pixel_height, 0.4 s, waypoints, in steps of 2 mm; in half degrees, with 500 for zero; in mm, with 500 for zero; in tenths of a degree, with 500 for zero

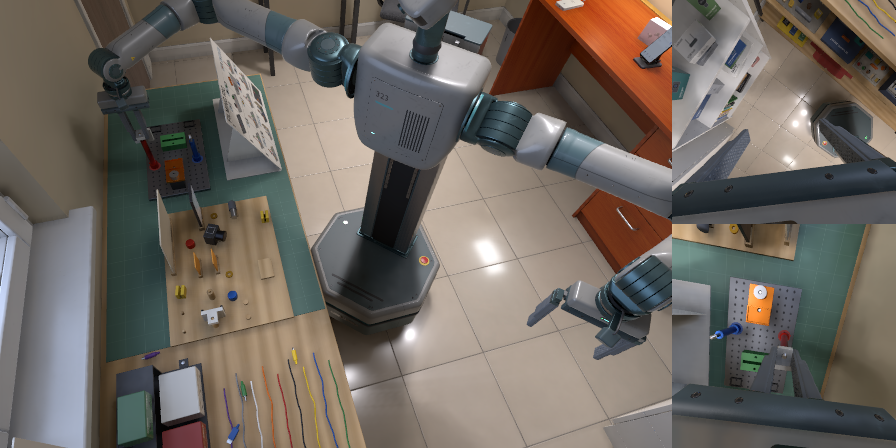R -571 1004 965, 0 100 0, -96 0 -29, 25. L 519 839 281, 0 100 0, -87 0 48, 128. Base. Camera 1928, 4 84 54, 100 -5 0

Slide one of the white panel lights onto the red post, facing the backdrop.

R141137456500500500475 B500500500
